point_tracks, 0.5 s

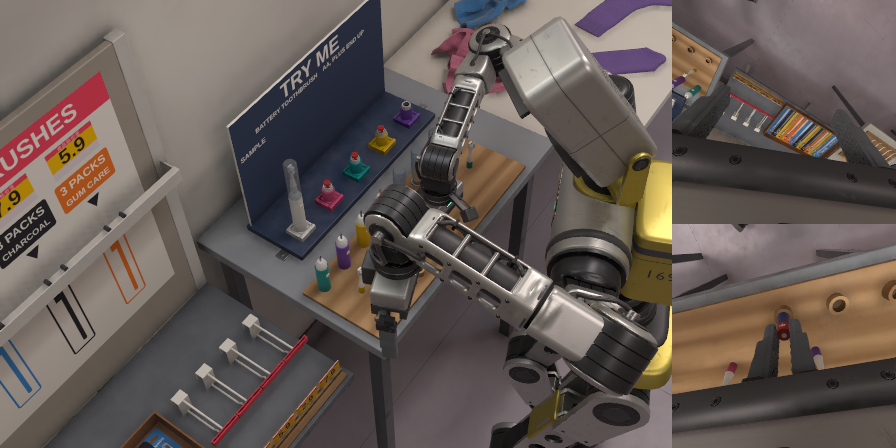R 207 19 1832, 7 63 77, -60 64 -47, 13. L 88 122 1233, 8 63 77, -27 76 -59, 110. Base. Camera 1514, -8 -63 -77
0: (437.4, 193.6, 1.739)
1: (441.1, 227.2, 1.840)
2: (432.1, 237.9, 1.824)
10: (396.8, 259.7, 1.140)
11: (388.0, 352.2, 1.195)
12: (409.4, 274.2, 1.272)
base: (0.000, 0.000, 0.000)

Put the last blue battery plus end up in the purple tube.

0: (434.0, 151.4, 1.702)
1: (437.6, 188.5, 1.802)
2: (429.2, 198.1, 1.788)
10: (396.9, 259.7, 1.140)
11: (388.0, 352.3, 1.195)
12: (409.5, 274.3, 1.272)
